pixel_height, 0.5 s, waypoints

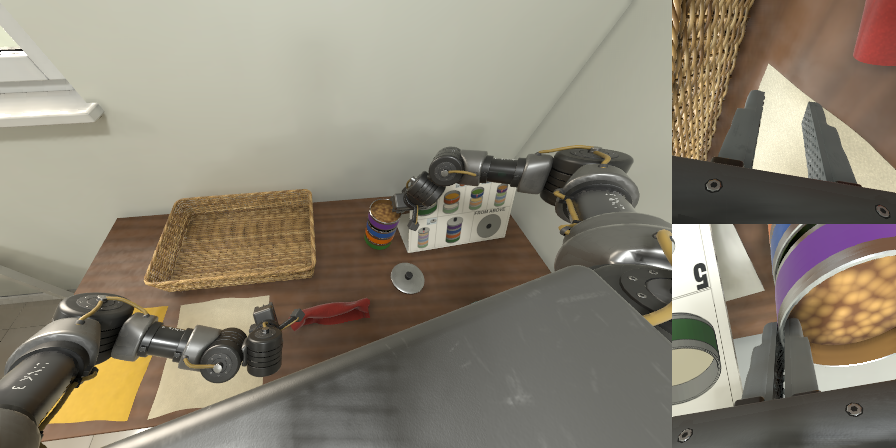R 227 628 522, -5 91 42, -99 0 -12, 4. L -195 719 194, -21 79 58, 26 62 -74, 30. Base. Camera 815, 0 81 59, 100 0 0

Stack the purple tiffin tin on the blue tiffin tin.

R399210179500500500496 L270313095
